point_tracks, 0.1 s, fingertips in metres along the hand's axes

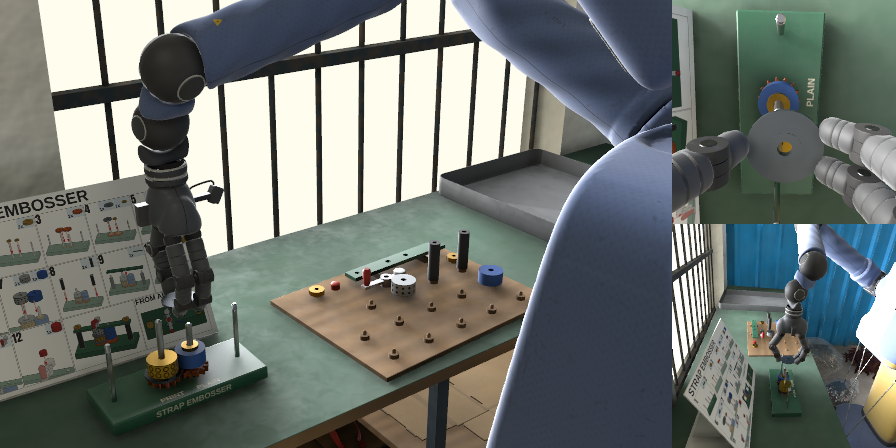R -235 103 1244, 2 92 39, 55 31 -77, 48, tips 0 -37 177, 15 34 178, -15 34 178. Camera 1581, 0 -92 -40
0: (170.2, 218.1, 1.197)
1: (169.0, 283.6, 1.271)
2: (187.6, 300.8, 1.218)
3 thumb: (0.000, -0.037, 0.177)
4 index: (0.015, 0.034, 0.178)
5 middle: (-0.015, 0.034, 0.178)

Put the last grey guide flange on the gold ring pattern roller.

0: (149.5, 225.4, 1.186)
1: (150.0, 292.9, 1.253)
2: (164.9, 306.7, 1.213)
3 thumb: (0.000, -0.031, 0.176)
4 index: (0.015, 0.029, 0.177)
5 middle: (-0.015, 0.030, 0.177)
